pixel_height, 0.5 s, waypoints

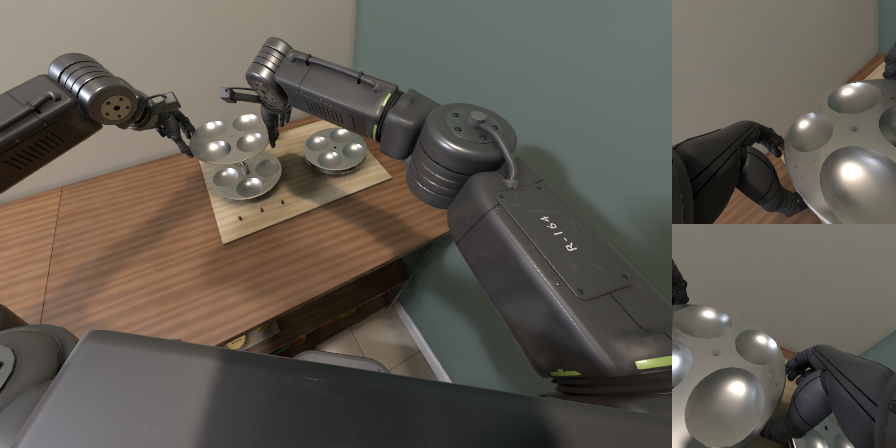R -149 353 489, -17 98 -2, -13 0 99, 59, tips 10 4 104, 17 76 105, 3 75 105, -10 76 102, -23 77 91. L -328 353 452, 16 98 5, 29 0 -96, 56, tips 11 -6 105, 19 -75 106, 5 -73 105, -8 -34 53, -18 -33 48. Base. Camera 501, 0 83 55, 100 0 0

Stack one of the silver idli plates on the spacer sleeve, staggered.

R271136136500500500499t502500500i500498500m500500500r500500500l500500500 L192146137500500500501t502500500i501501500m500498500r500499500l500500500 B500500500
